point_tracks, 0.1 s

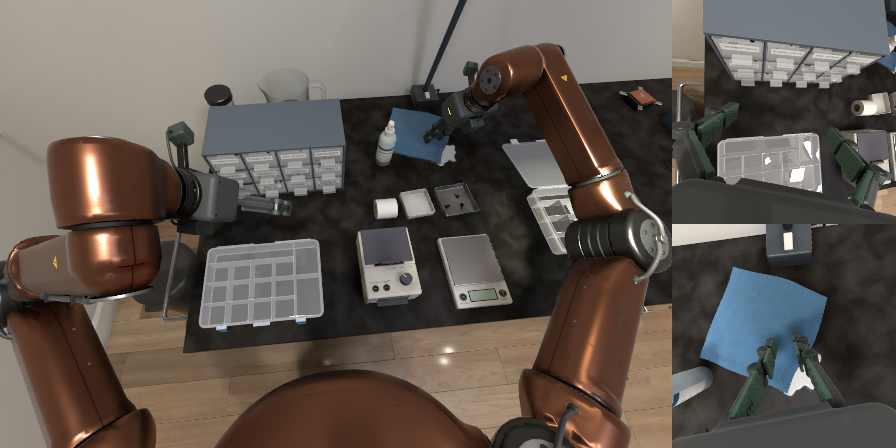R 281 -251 741, -11 8 99, 95 -27 13, 28. L -162 -38 506, 18 0 98, 98 12 -18, 138. Camera 1324, 0 -44 -90
0: (459.3, 113.1, 0.622)
1: (426.8, 136.0, 0.738)
2: (442.2, 132.2, 0.744)
10: (210.4, 197.7, 0.388)
11: (289.5, 208.1, 0.492)
12: (214.0, 199.2, 0.520)

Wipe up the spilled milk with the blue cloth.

0: (475.5, 119.6, 0.614)
1: (440.3, 142.7, 0.729)
2: (455.7, 138.6, 0.735)
10: (210.5, 197.7, 0.388)
11: (289.4, 208.0, 0.492)
12: (214.0, 199.2, 0.520)
